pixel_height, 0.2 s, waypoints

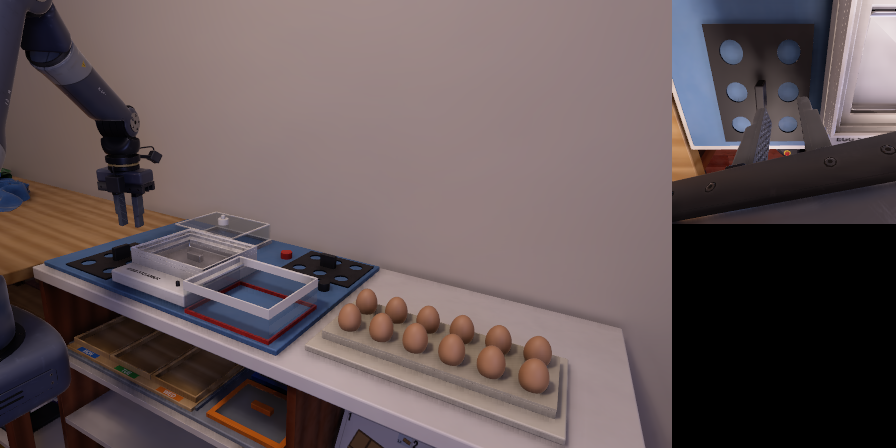R -455 312 955, 3 100 3, 98 -2 -20, 30. Base. Camera 426, 2 29 96, 100 -6 0

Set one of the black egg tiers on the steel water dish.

R121225098498525502500 B500500500
